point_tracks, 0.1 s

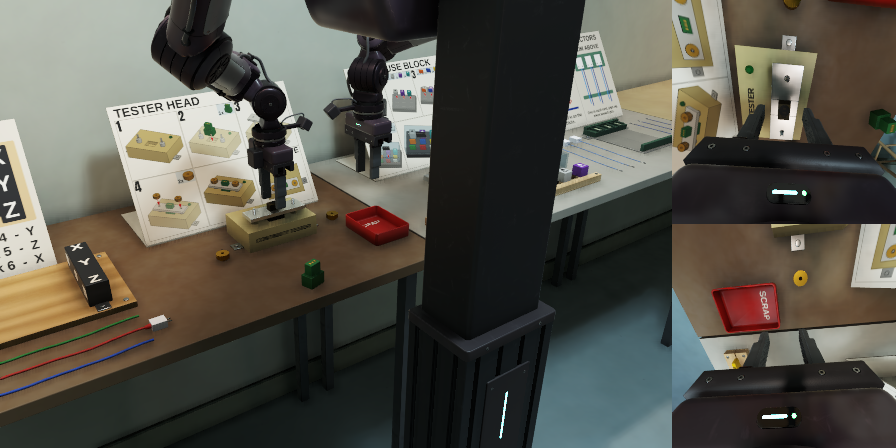R 69 -120 1346, 1 90 44, -54 -36 76, 42. L -132 -55 1280, 1 90 44, 55 36 -76, 54. Base. Camera 602, -1 -90 -44
0: (366.9, 115.5, 1.293)
1: (374.7, 172.8, 1.323)
2: (358.4, 164.5, 1.370)
10: (268.9, 142.0, 1.228)
11: (280.7, 202.7, 1.252)
12: (264.1, 191.0, 1.308)
base: (0.000, 0.000, 0.000)

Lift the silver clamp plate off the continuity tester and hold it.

0: (366.8, 115.5, 1.293)
1: (374.7, 172.9, 1.322)
2: (358.3, 164.5, 1.370)
10: (269.3, 150.9, 1.236)
11: (281.1, 211.0, 1.261)
12: (264.6, 199.0, 1.317)
